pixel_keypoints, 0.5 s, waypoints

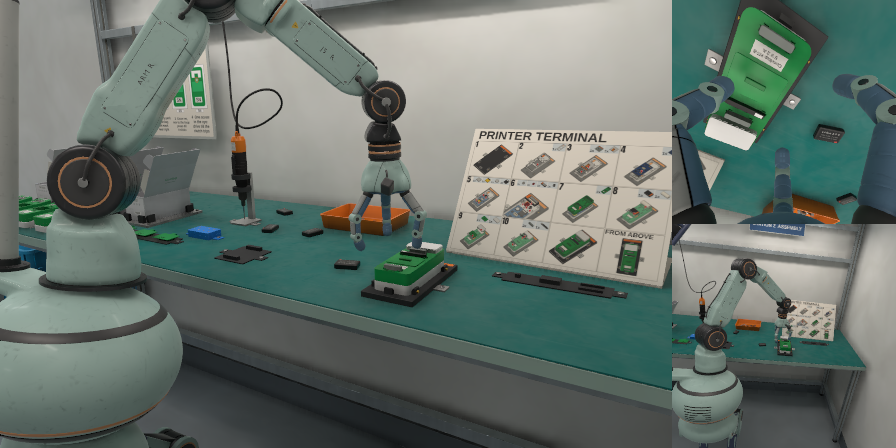R 97 26 985, 6 97 25, -83 -9 54, 101, tips 0 -59 147, 52 27 146, -52 27 146. Base. Camera 1172, -4 -97 -25

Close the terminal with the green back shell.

R513399484545500482488491486t500500500i499502501m500502501 B500500500
